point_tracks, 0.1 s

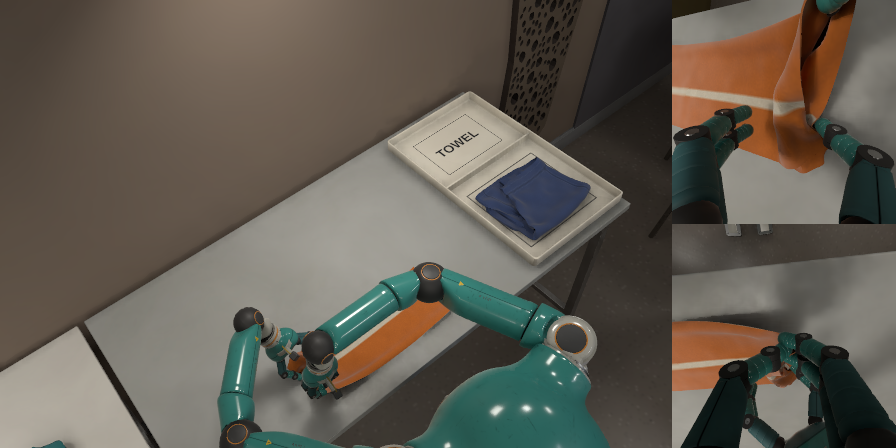R -35 399 1598, 1 57 82, -81 48 -32, 0, tips 0 0 143, 12 2 145, -12 4 147. L -71 359 1699, 58 54 61, -63 77 -8, 69, tips 0 44 145, 12 -43 147, -12 -43 147. Base. Camera 2367, -7 -63 -77
0: (319.0, 367.3, 1.499)
1: (324.1, 384.3, 1.601)
2: (317.3, 388.9, 1.594)
3: (0.000, 0.000, 0.143)
4: (0.012, 0.002, 0.145)
5: (-0.012, 0.004, 0.147)
10: (278.3, 341.8, 1.626)
11: (296.9, 375.3, 1.695)
12: (318.6, 348.0, 1.702)
13: (0.000, 0.044, 0.145)
14: (0.012, -0.043, 0.147)
15: (-0.012, -0.043, 0.147)
base: (0.000, 0.000, 0.000)

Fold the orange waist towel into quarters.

0: (317.7, 371.1, 1.504)
1: (322.8, 387.7, 1.606)
2: (316.0, 392.4, 1.599)
3: (0.000, 0.006, 0.140)
4: (0.012, -0.004, 0.143)
5: (-0.012, -0.004, 0.143)
10: (278.6, 341.1, 1.627)
11: (297.1, 374.7, 1.696)
12: (318.9, 347.3, 1.703)
13: (0.000, 0.043, 0.145)
